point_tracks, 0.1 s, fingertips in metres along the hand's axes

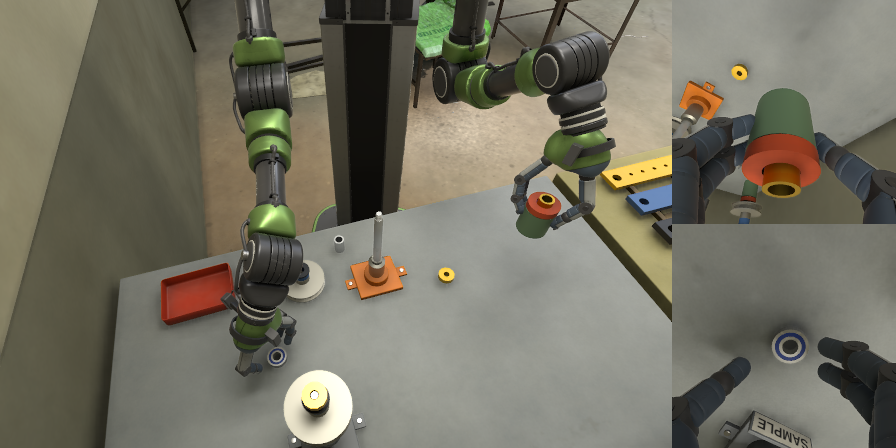R -123 238 744, 6 62 79, 58 -66 47, 55, tips 0 -36 145, 12 36 147, -12 35 147. L 347 -20 675, -20 80 56, 73 51 -45, 40, tips 0 29 145, 12 -29 146, -12 -28 146. Base. Camera 776, -6 -62 -78
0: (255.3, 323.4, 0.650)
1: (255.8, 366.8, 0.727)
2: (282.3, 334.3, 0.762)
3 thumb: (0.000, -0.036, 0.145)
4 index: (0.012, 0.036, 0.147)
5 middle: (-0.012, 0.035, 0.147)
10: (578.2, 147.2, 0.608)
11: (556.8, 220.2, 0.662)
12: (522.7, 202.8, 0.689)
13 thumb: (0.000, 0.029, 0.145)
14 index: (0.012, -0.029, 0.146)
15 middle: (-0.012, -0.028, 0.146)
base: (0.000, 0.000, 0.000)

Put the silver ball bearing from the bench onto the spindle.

0: (256.5, 325.5, 0.657)
1: (256.9, 368.4, 0.733)
2: (283.2, 335.9, 0.769)
5 middle: (-0.012, 0.036, 0.147)
10: (576.7, 150.1, 0.613)
11: (551.3, 220.1, 0.670)
12: (525.8, 207.1, 0.691)
13 thumb: (0.000, -0.005, 0.131)
14 index: (0.012, 0.001, 0.134)
15 middle: (-0.012, 0.000, 0.135)
